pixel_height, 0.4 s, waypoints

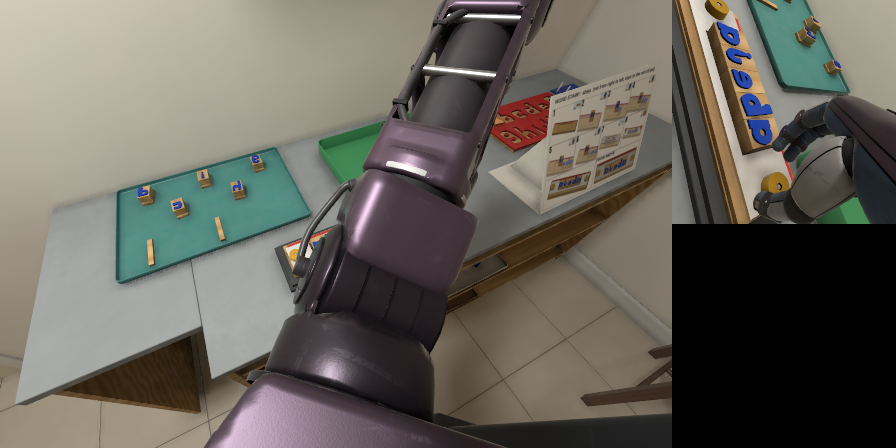R 114 509 394, 2 99 10, -89 -3 46, 36, tips 13 15 105, 20 64 105, 6 63 106, -8 34 55, -18 33 50. Base. Head -74 53. Camera 592, 0 80 60, 100 0 0

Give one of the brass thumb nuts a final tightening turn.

R383213083493420499500t500500500i500500500m500500500l500500499 B500500500
